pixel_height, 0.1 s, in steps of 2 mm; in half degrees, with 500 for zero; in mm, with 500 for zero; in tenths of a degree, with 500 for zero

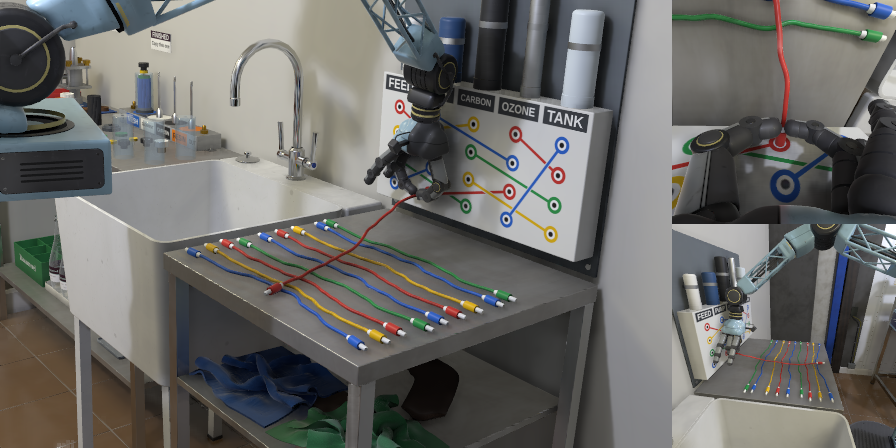R 194 496 1796, -1 98 18, -68 -14 72, 2, tips 0 -15 158, 30 113 166, 0 10 159, -30 113 166. Base. Camera 1436, 1 30 95, 100 -5 0

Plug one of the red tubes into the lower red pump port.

R415194471500500500516t500493500i500512491m500510501r500512491 B500500500
